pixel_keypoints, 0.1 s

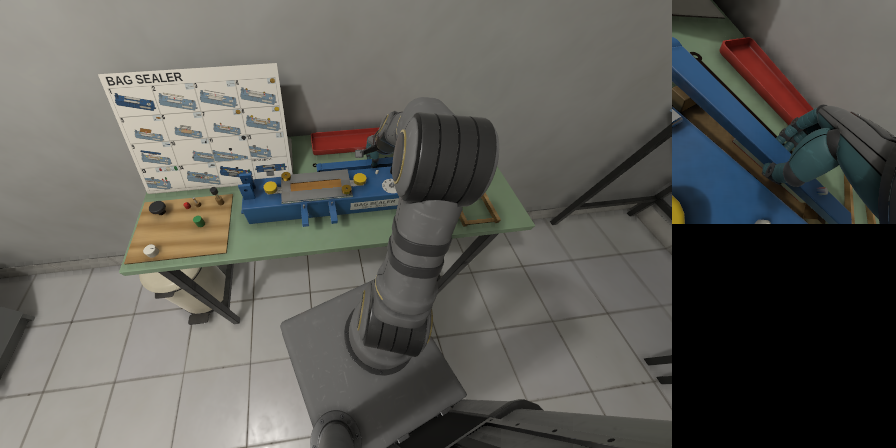R 105 -182 771, 0 55 84, -12 -83 54, 24, tips 13 20 104, 18 56 106, 3 56 106. Base. Head -25 57. Camera 1373, 0 -54 -84

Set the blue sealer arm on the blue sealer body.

R540354500535411506534402494t502522494i500484495m501491497 B500500500
